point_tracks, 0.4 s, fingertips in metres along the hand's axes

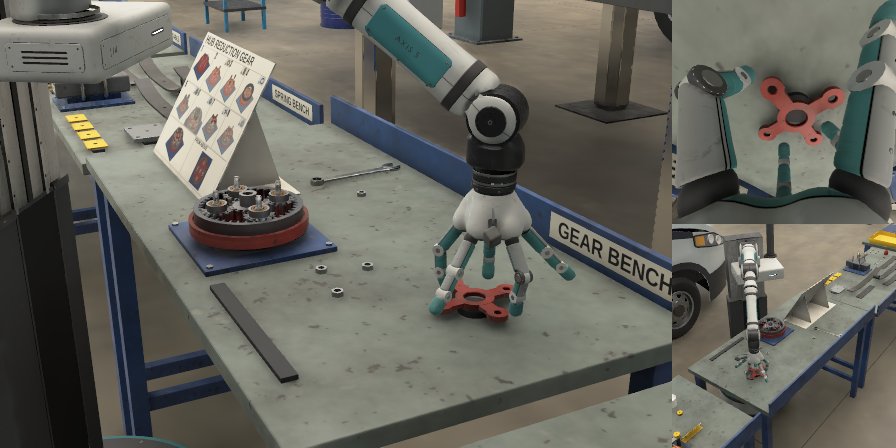R 215 91 1241, 1 93 36, -45 -32 84, 107, tips 0 -62 147, 110 -36 132, 36 50 147, -36 50 147, -112 -37 130. Base. Camera 584, -2 -93 -37
0: (491.6, 207.9, 1.197)
1: (515.0, 305.5, 1.187)
2: (461.7, 271.0, 1.294)
3 thumb: (0.000, -0.062, 0.147)
4 index: (0.110, -0.036, 0.132)
5 middle: (0.036, 0.050, 0.147)
6 ring: (-0.036, 0.050, 0.147)
7 little: (-0.112, -0.037, 0.130)
base: (0.000, 0.000, 0.000)

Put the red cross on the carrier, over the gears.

0: (490.5, 210.1, 1.199)
1: (513.8, 307.5, 1.189)
2: (460.8, 273.0, 1.295)
3 thumb: (0.000, -0.061, 0.147)
4 index: (0.114, -0.037, 0.128)
5 middle: (0.036, 0.049, 0.147)
6 ring: (-0.036, 0.049, 0.147)
7 little: (-0.113, -0.037, 0.129)
